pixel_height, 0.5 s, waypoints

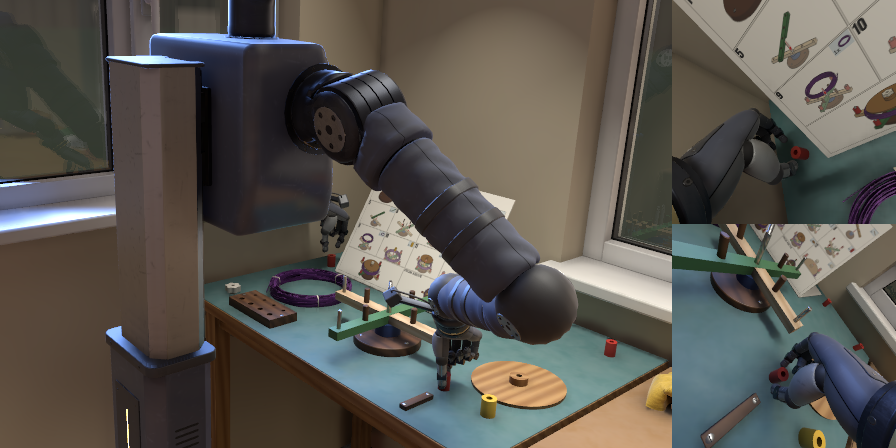R 221 631 1205, 0 100 0, 34 0 94, 17, tips 15 24 124, 15 69 126, 6 43 74, -10 40 66, -21 40 59. L 13 599 1844, -10 99 10, -67 0 -74, 19, tips 15 -23 125, 15 -71 126, 6 -43 75, -10 -40 66, -21 -39 59. Base. Camera 658, 1 28 96, 100 -4 0

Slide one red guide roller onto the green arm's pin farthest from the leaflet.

R444374027500500500483t500505499i500490499m500500499l499500500 L331244059500500500500t500500500i500500500m500500500r500500499l500500500 B500500500
